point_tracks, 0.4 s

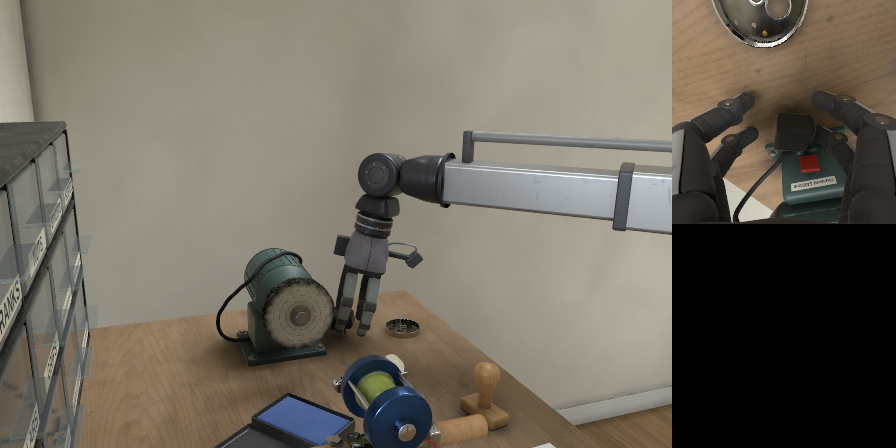R 25 157 992, -22 95 21, 1 22 -98, 50, tips 19 -33 147, 18 33 146, -18 34 146, -18 -34 147. Camera 431, 0 -97 -25
0: (366.4, 249.2, 0.967)
1: (349.2, 309.5, 1.026)
2: (350.7, 325.1, 0.958)
3: (0.019, -0.033, 0.147)
4: (0.018, 0.033, 0.146)
5: (-0.018, 0.034, 0.146)
6: (-0.018, -0.034, 0.147)

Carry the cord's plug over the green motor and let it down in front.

0: (373.6, 246.5, 0.969)
1: (349.4, 304.5, 1.034)
2: (350.9, 322.5, 0.947)
3: (0.019, -0.044, 0.147)
4: (0.018, 0.044, 0.146)
5: (-0.018, 0.044, 0.147)
6: (-0.018, -0.044, 0.146)
